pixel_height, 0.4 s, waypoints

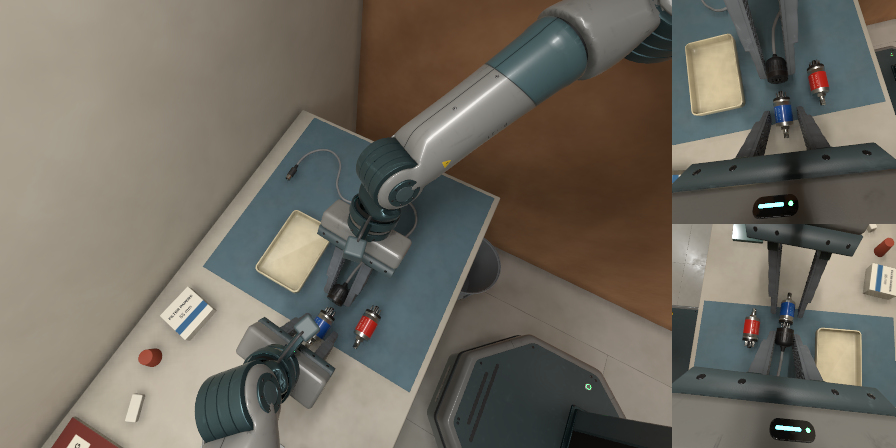R -3 591 126, -25 89 -38, -83 0 55, 31. L -45 630 64, 25 89 38, 83 0 -56, 48. Camera 650, -2 92 40, 100 2 0

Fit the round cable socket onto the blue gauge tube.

R339291059500500500487 L317329019500500500470
